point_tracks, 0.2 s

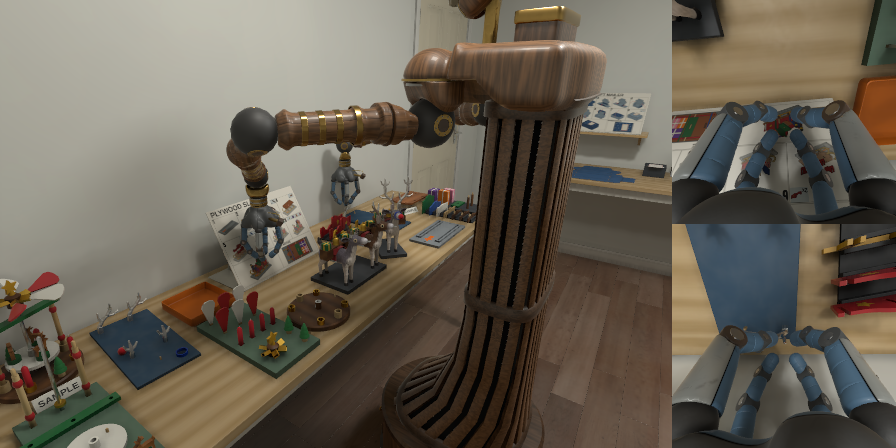R 46 -116 2026, 2 93 36, -99 6 -11, 31, tips 0 -25 179, 25 0 179, 0 25 179, -25 0 179. L -257 104 1426, 2 94 35, 4 35 -94, 34, tips 0 27 178, 27 0 179, 0 -26 178, -26 0 179. Base. Camera 711, -2 -93 -35
0: (343.9, 176.8, 1.983)
1: (349.1, 199.7, 2.029)
2: (339.0, 200.2, 2.023)
3: (0.000, -0.025, 0.179)
4: (0.025, 0.000, 0.179)
5: (0.000, 0.025, 0.179)
6: (-0.025, 0.000, 0.179)
10: (259.5, 220.6, 1.383)
11: (261.6, 255.5, 1.400)
12: (263.5, 249.2, 1.451)
13: (0.000, 0.027, 0.178)
14: (0.027, 0.000, 0.179)
15: (0.000, -0.026, 0.178)
16: (-0.026, 0.000, 0.179)
base: (0.000, 0.000, 0.000)

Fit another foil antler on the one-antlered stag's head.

0: (343.8, 180.4, 1.988)
1: (349.2, 203.2, 2.034)
2: (338.8, 203.8, 2.028)
3: (0.000, -0.026, 0.179)
4: (0.027, 0.000, 0.179)
5: (0.000, 0.026, 0.179)
6: (-0.027, 0.000, 0.179)
10: (259.6, 220.5, 1.384)
11: (261.6, 255.5, 1.400)
12: (263.6, 249.2, 1.451)
14: (0.027, 0.000, 0.178)
15: (0.000, -0.027, 0.179)
